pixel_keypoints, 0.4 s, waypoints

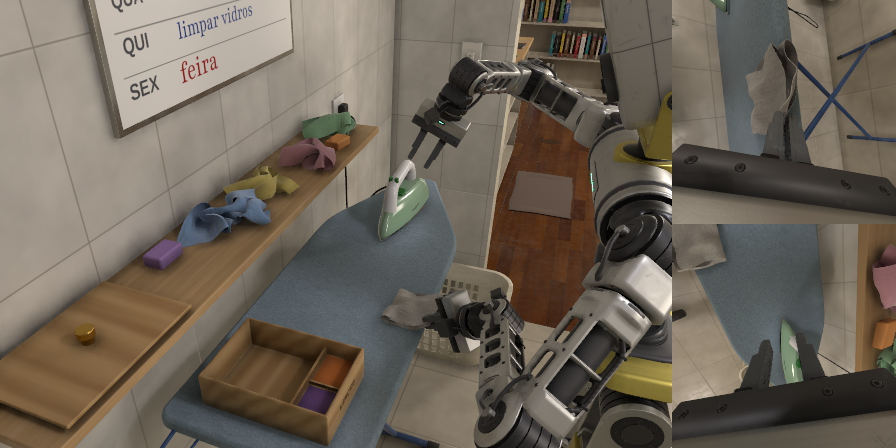R 189 -147 1234, -36 71 60, -85 -52 10, 30. L 197 204 1154, -45 16 88, 33 94 0, 4. Base. Camera 1653, -2 -87 -50

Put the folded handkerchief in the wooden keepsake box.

R609334500 L630637495595650495590629495
